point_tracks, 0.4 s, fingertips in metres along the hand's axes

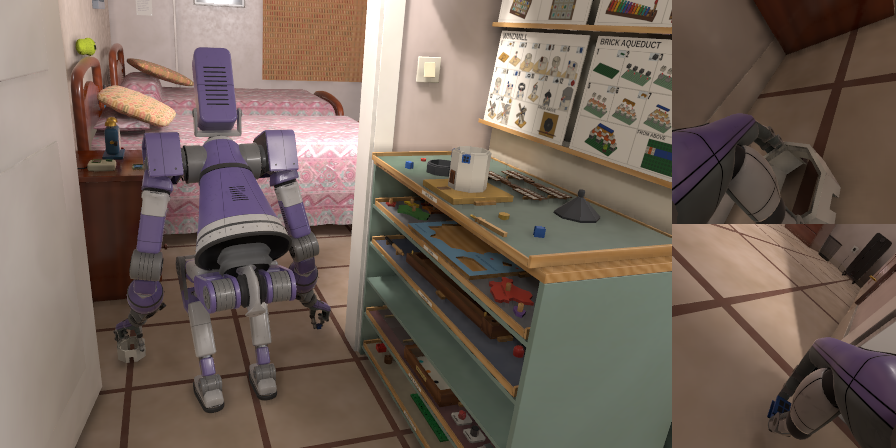R -71 418 2274, -5 94 35, 84 -15 52, 8, tips 14 28 126, 15 59 127, 6 44 68, -10 40 59. L -766 449 2038, -5 94 35, 89 20 -41, 92, tips 15 5 124, 24 -102 125, 6 -101 125, -10 -42 56. Base. Camera 1235, 5 -94 -35
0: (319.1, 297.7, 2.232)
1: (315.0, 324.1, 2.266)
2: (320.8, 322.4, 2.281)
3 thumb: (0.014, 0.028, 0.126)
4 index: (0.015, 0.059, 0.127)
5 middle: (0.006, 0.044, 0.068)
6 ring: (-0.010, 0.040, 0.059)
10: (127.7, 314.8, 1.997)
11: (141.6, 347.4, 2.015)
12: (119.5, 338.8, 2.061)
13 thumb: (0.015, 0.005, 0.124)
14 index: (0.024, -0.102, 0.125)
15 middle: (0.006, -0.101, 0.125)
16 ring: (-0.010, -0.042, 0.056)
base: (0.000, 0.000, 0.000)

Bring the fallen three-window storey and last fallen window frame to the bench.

0: (305.2, 292.0, 2.231)
1: (302.8, 318.5, 2.265)
2: (305.9, 316.7, 2.280)
3 thumb: (0.016, 0.043, 0.122)
4 index: (0.018, 0.045, 0.122)
5 middle: (0.006, 0.044, 0.064)
6 ring: (-0.010, 0.042, 0.057)
10: (127.6, 312.2, 1.994)
11: (140.0, 344.2, 2.015)
12: (120.7, 336.7, 2.056)
13 thumb: (0.016, -0.012, 0.126)
14 index: (0.024, -0.093, 0.127)
15 middle: (0.006, -0.093, 0.126)
16 ring: (-0.010, -0.043, 0.055)
